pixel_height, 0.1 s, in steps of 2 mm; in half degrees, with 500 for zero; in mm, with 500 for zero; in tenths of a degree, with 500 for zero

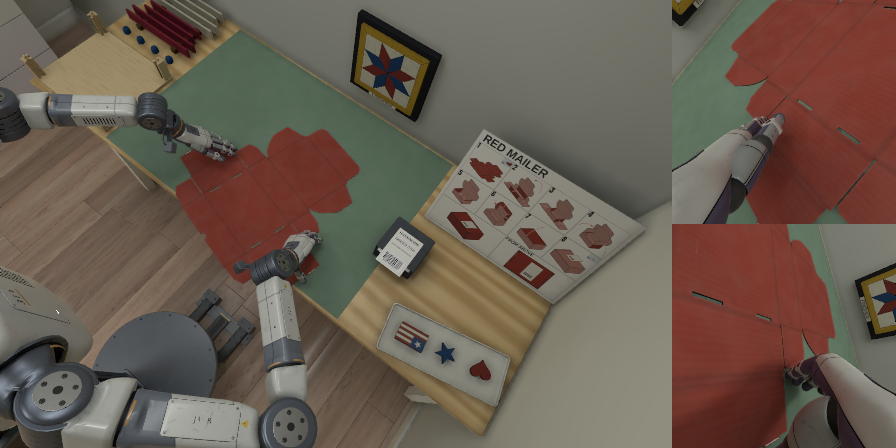R -31 1019 323, 37 92 -11, 11 8 99, 96, tips 15 -9 124, 18 103 125, 4 102 125, -12 103 122, -28 101 104. L -357 1022 628, -20 96 -17, -90 -25 -36, 31, tips 55 -104 75, 27 -144 96, 4 -155 99, -18 -145 97, -39 -121 88. Base. Camera 1837, 5 92 39, 100 -5 0

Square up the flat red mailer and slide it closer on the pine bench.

R302260407499498501499t500500500i503499501m500500500r500500500l500501500 L191163407500506501499t500500500i500500500m501503503r500501500l499498497 B500500500
